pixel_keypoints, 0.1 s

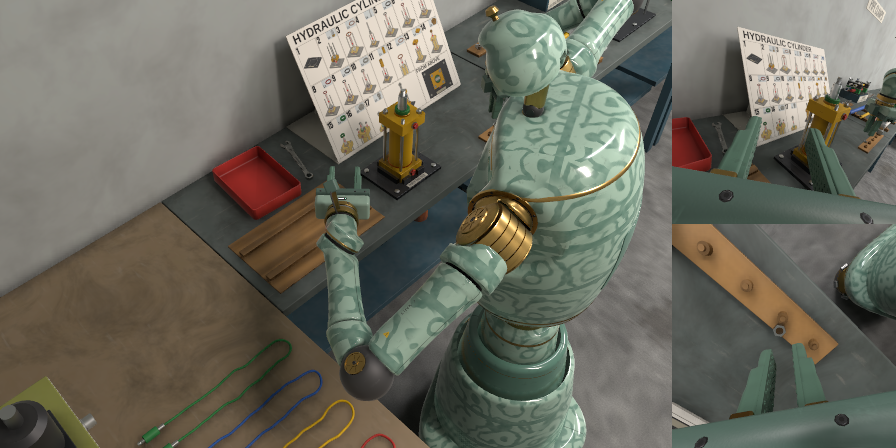R 434 -310 1915, 2 68 73, 15 72 -67, 18. L 19 -110 1516, 5 -71 70, 100 1 -6, 44. Base. Camera 1271, -4 -68 -73

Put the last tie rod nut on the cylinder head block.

R665277502655325502661338502 L505481500 B500500500
